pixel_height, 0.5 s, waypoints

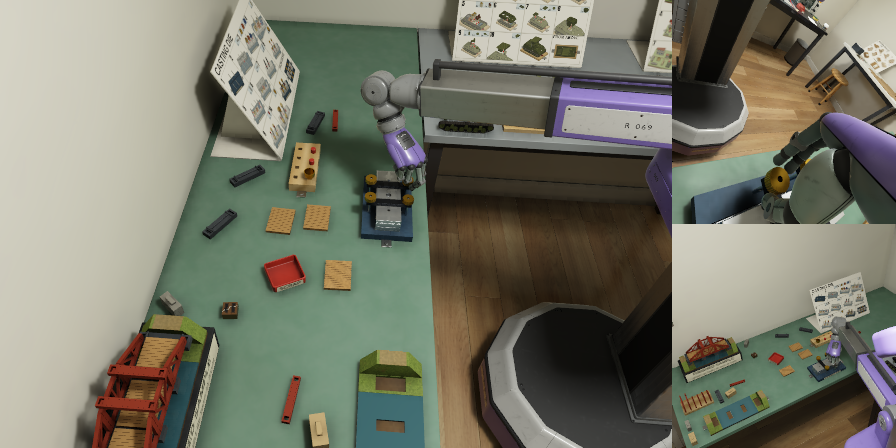R 190 894 937, 0 100 1, 63 1 -77, 31, tips 15 25 122, 24 71 123, 6 70 123, -8 31 78, -18 32 70. Base. Camera 975, 1 75 66, 100 -2 0

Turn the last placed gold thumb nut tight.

R408178080500507500476t500508500i500492500m500493500r500500500l500500500 B500500500
